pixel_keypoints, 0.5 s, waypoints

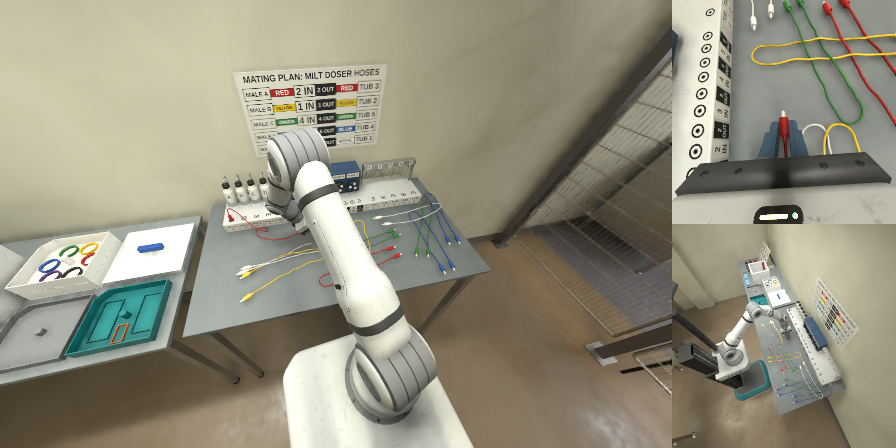R -71 20 919, 56 42 72, 19 78 -60, 13. Base. Head -17 47. Camera 747, 0 -68 -73

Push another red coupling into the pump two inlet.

R475464456482490469480496479 B500500500 E500499
